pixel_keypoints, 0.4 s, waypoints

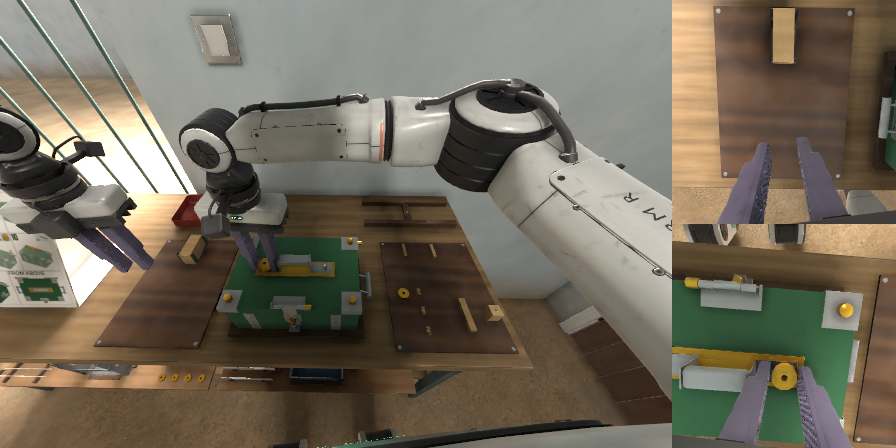R -146 79 459, 0 70 72, -100 -6 6, 29. L -391 76 436, 0 70 71, 99 -10 10, 28. Base. Head -6 46. Camera 1317, 0 -70 -72

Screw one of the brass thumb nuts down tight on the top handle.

R412494500433555506424557494 L251490499 B500500500
